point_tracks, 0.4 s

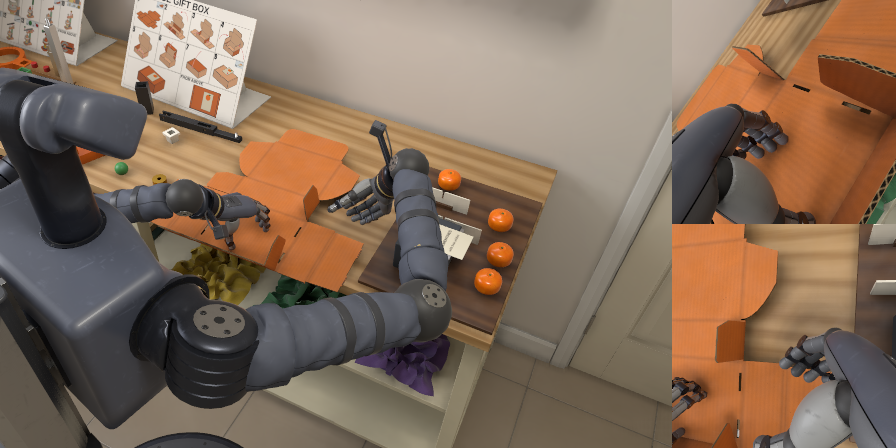R 13 -35 1300, -81 44 38, 40 -4 91, 70, tips 15 4 124, 21 89 126, 4 89 125, -12 90 122, -28 92 108. L -200 26 1390, 4 62 79, -80 49 -35, 72, tips 15 -3 125, 21 -90 125, 4 -90 126, -12 -90 122, -28 -92 108. Base. Camera 1815, 2 -71 -70
0: (388.9, 180.2, 1.254)
1: (332.7, 206.8, 1.258)
2: (349.4, 206.2, 1.341)
3: (0.015, 0.004, 0.124)
4: (0.021, 0.089, 0.126)
5: (0.004, 0.089, 0.125)
6: (-0.012, 0.090, 0.122)
7: (-0.028, 0.092, 0.108)
10: (238.7, 200.3, 1.296)
11: (230.1, 244.4, 1.375)
12: (264.1, 224.4, 1.406)
13: (0.015, -0.003, 0.125)
14: (0.021, -0.090, 0.125)
15: (0.004, -0.090, 0.126)
16: (-0.012, -0.090, 0.122)
17: (-0.028, -0.092, 0.108)
base: (0.000, 0.000, 0.000)

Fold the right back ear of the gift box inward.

0: (367.7, 172.4, 1.227)
1: (327.8, 220.9, 1.246)
2: (341.6, 205.9, 1.325)
10: (243.8, 197.1, 1.316)
11: (231.9, 243.5, 1.382)
12: (263.5, 228.1, 1.419)
13: (0.014, -0.011, 0.125)
14: (0.021, -0.091, 0.125)
15: (0.004, -0.091, 0.126)
16: (-0.012, -0.092, 0.122)
17: (-0.028, -0.093, 0.108)
